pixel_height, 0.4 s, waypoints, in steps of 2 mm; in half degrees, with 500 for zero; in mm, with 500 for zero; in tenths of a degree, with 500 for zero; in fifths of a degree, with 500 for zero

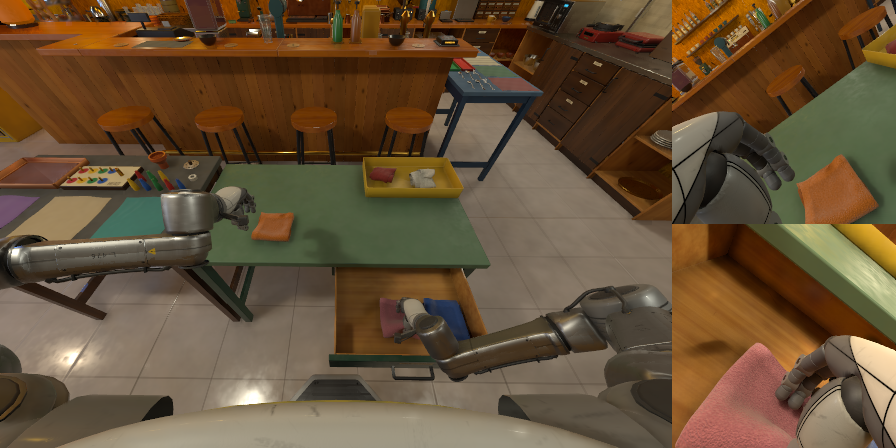R 232 812 243, 0 100 -5, 1 5 100, 55, tips 13 15 134, 25 86 135, 7 86 135, -12 87 131. L -254 483 428, 1 98 18, -1 18 -98, 42, tips 14 -22 134, 25 -79 135, 7 -80 135, -11 -80 131. Base. Head 0 50. Camera 1516, 0 77 64, 100 0 0

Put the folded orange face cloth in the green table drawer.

R402321353494500500508t499497500i500503500m500504500r500503500 L247217516500500500499t500500500i500499500m500501500 B500500500
